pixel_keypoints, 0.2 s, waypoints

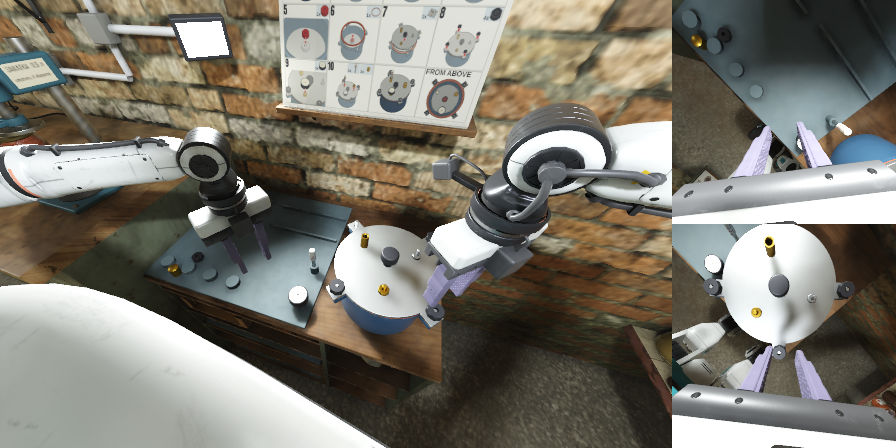R 183 115 379, 0 69 73, 93 -27 25, 42. L -184 81 507, 1 70 71, 77 -46 44, 47. Base. Head 25 46. Camera 568, 0 -69 -72

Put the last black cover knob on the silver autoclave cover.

R635555501590628492617602506 L383494557412533557390563540 B500500500 E500499
